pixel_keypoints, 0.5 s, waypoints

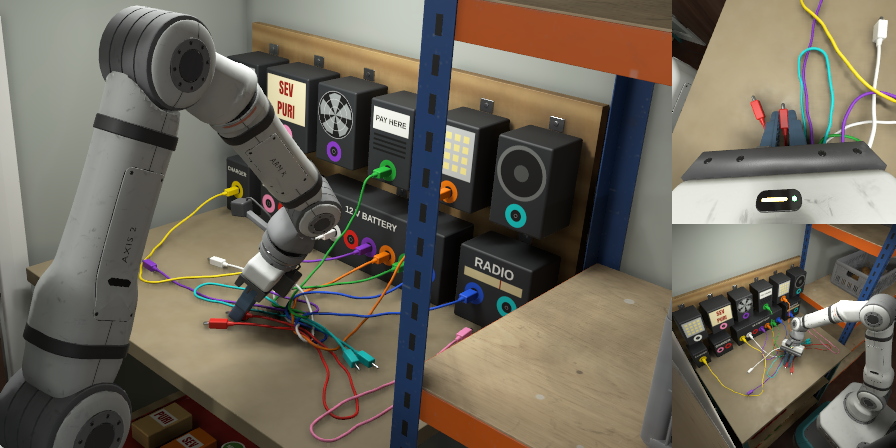R -146 132 1322, -50 71 50, 36 -35 87, 11. Camera 667, 4 -92 -40

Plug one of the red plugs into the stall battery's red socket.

R441518491402605495407596487
